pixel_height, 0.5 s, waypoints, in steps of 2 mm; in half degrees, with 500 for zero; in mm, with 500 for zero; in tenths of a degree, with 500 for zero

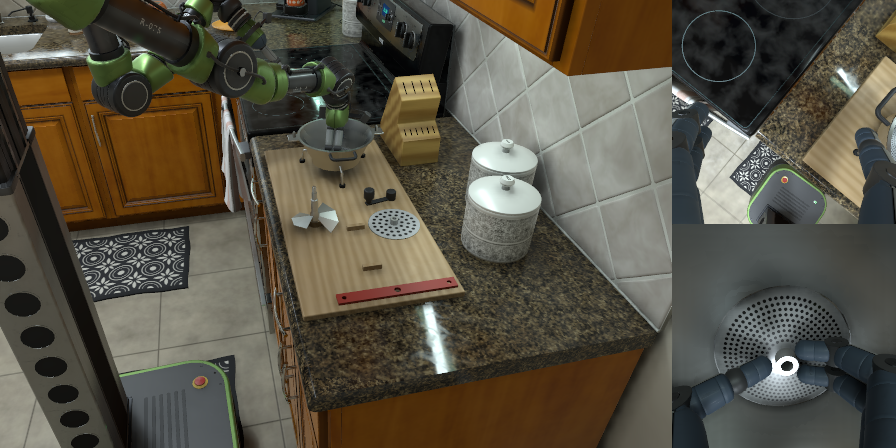R 1 696 1271, -2 99 -10, -17 -10 -98, 18, tips 0 -18 129, 12 17 131, -12 18 131. L -187 534 1463, 29 91 31, 73 0 -68, 126, tips 0 75 145, 12 -74 147, -12 -74 147. Base. Camera 1659, 0 58 81, 100 0 0

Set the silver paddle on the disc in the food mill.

R334137512500484494518t500491501i500509500m500508499 L266069562500502501500 B500500500
